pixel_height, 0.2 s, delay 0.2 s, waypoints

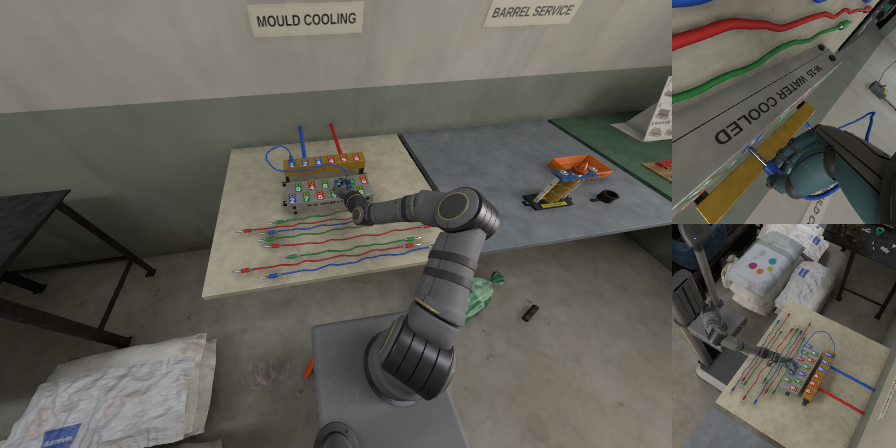R 39 567 658, 27 9 96, -96 10 26, 8, tips 13 28 105, 20 48 106, 5 48 105. Base. Head -9 52. Camera 674, 0 78 62, 100 0 0

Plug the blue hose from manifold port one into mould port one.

R345182101500500500492t503527488i497486494m499488494 B500500500 E498498
